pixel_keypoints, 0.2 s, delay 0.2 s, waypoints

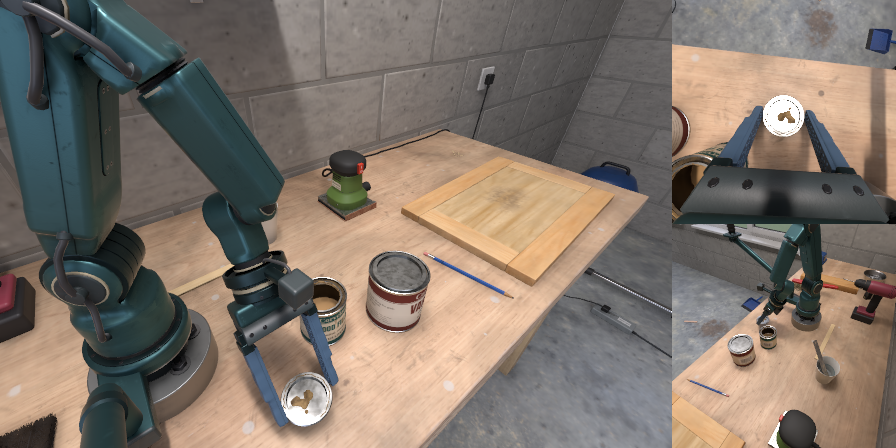R -37 202 368, 31 93 19, -78 37 -50, 62. Camera 1302, 0 -81 -59

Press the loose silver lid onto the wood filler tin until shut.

R432535481494636505452697493
